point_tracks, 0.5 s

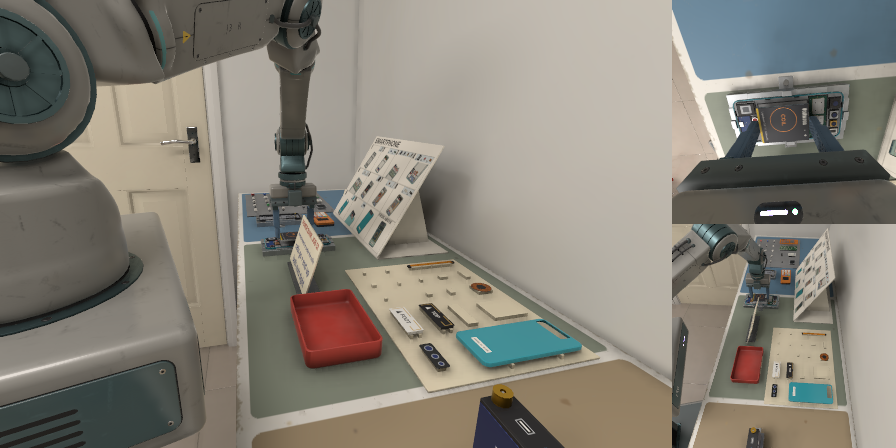R -108 19 902, -1 96 29, 97 -6 25, 71. Base. Camera 323, 1 -96 -29
0: (291.8, 184.0, 0.867)
1: (274.9, 231.6, 0.891)
2: (310.4, 229.2, 0.913)
base: (0.000, 0.000, 0.000)

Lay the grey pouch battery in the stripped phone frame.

0: (292.0, 188.5, 0.871)
1: (275.8, 235.8, 0.895)
2: (309.9, 233.4, 0.917)
